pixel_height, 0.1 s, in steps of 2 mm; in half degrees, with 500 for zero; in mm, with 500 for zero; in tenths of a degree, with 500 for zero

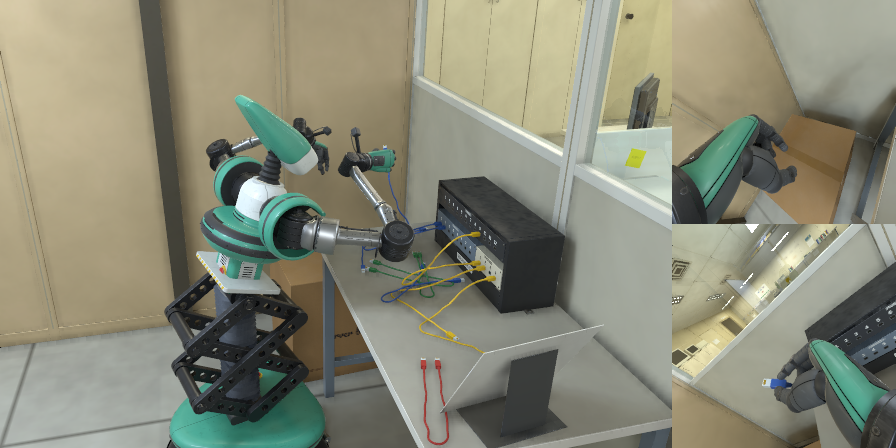R 174 663 2086, 15 16 98, 99 -2 -15, 2, tips 12 34 124, 17 57 126, 6 45 63, -10 43 56, -22 42 51. L -43 815 2335, 21 98 -8, -35 0 -93, 14, tips 15 -27 124, 15 -68 126, 6 -43 74, -10 -40 66, -21 -39 59. Base. Camera 1776, 0 41 91, 100 0 0

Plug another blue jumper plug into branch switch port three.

R385150559502500500498t501512496i502487496m500500500r500500500l500500501 L324169481500500500501t500500500i500500500m500500500r500500500l500500500
